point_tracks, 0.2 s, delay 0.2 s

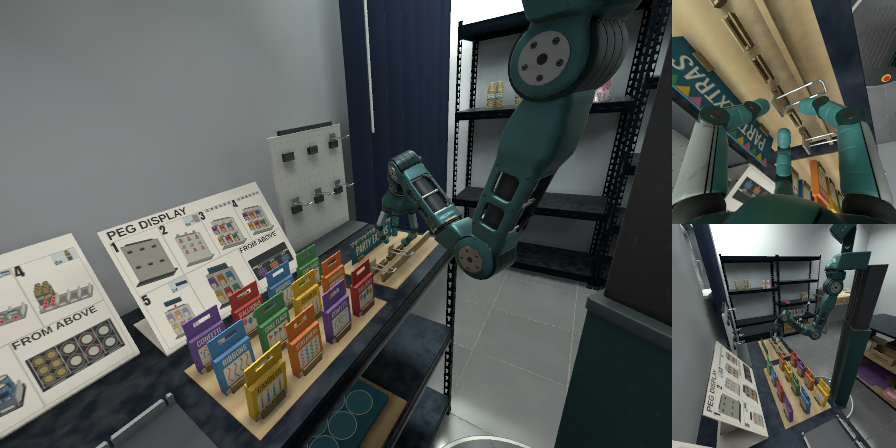R 174 38 898, -1 89 45, -13 45 -89, 40, tips 0 -29 152, 25 14 152, -24 14 152. Base. Camera 462, -11 -92 -37
0: (398.0, 198.2, 0.844)
1: (393.6, 231.1, 0.925)
2: (394.4, 241.0, 0.872)
3: (0.000, -0.029, 0.152)
4: (0.025, 0.014, 0.152)
5: (-0.024, 0.014, 0.152)
base: (0.000, 0.000, 0.000)

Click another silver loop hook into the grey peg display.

0: (397.7, 205.1, 0.850)
1: (393.8, 237.2, 0.931)
2: (394.3, 247.4, 0.879)
3: (0.000, -0.028, 0.152)
4: (0.025, 0.015, 0.152)
5: (-0.025, 0.014, 0.152)
